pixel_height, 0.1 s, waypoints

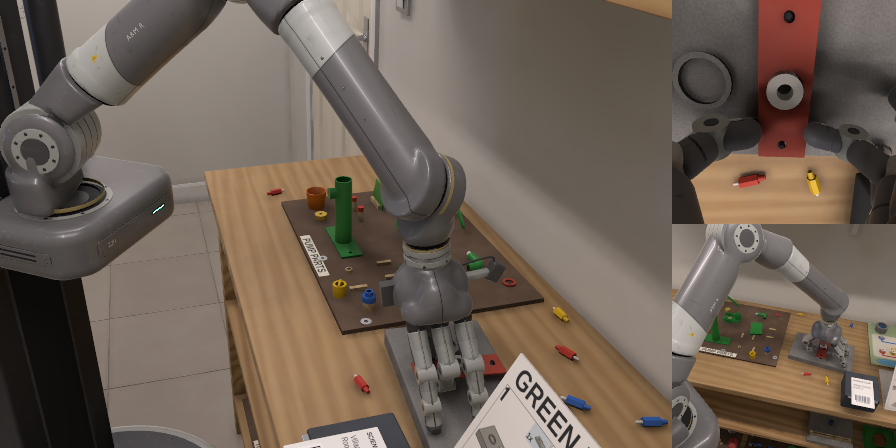R 136 625 777, 12 99 -1, 16 -3 -99, 33, tips 0 -30 158, 30 95 176, 0 27 160, -30 95 176. Camera 675, 0 46 89, 100 0 0

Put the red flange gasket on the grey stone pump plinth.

R433373040495501499486t500506498i500500500m500493497r500500500
